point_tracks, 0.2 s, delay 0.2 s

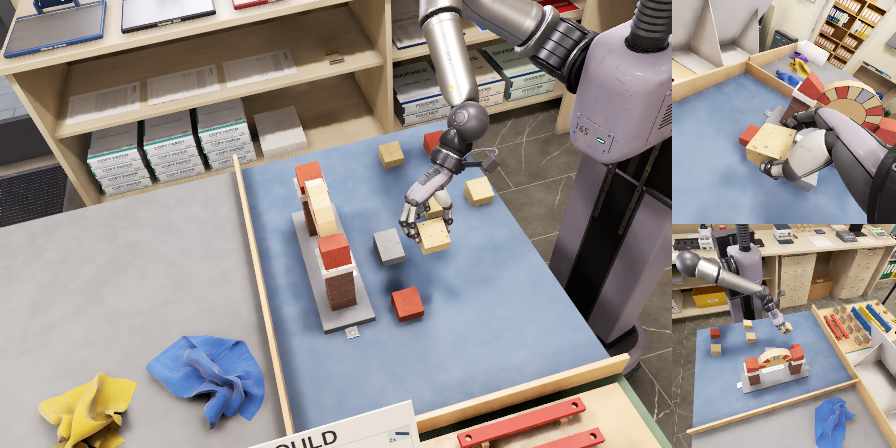R 170 14 958, 20 91 37, -96 25 -10, 43, tips 13 11 104, 20 66 105, 5 66 105, -8 36 47. Base. Camera 868, -10 -68 -73
0: (420.4, 167.5, 0.913)
1: (446.1, 226.3, 0.961)
2: (413.2, 235.2, 0.954)
3: (0.013, 0.011, 0.104)
4: (0.020, 0.066, 0.105)
5: (0.005, 0.066, 0.105)
6: (-0.008, 0.036, 0.047)
base: (0.000, 0.000, 0.000)

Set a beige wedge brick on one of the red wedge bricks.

0: (369.7, 112.9, 0.885)
1: (392.7, 175.2, 0.944)
2: (366.8, 181.8, 0.939)
3: (0.015, 0.034, 0.100)
4: (0.019, 0.055, 0.104)
5: (0.005, 0.056, 0.103)
